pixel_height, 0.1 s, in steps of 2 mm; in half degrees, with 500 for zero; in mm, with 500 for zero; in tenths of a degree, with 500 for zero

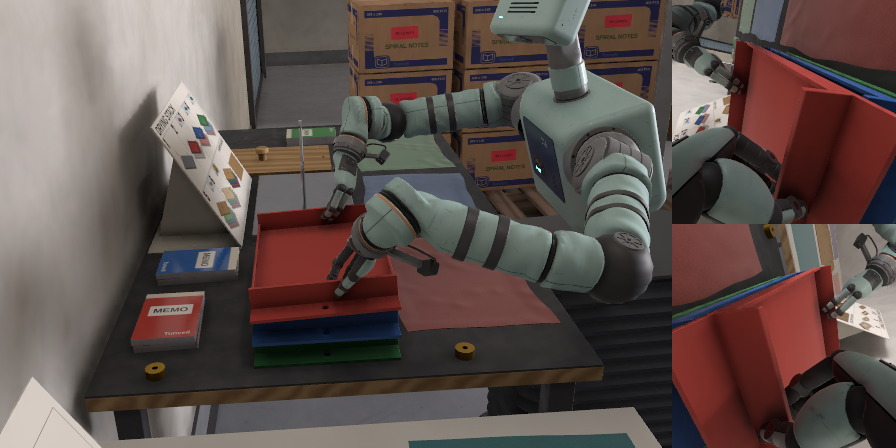R -31 514 1255, -50 87 -3, 7 0 -100, 0, tips 14 32 104, 19 45 105, 6 45 105. L -12 515 961, -50 87 -3, 6 0 -100, 0, tips 12 -33 104, 17 -45 105, 1 -45 105. Base. Camera 1444, -1 39 92, 100 3 0

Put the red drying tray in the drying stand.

R327208470t503531483i497480489m498488493 L338282469500500500501t504471484i499519490m502510495
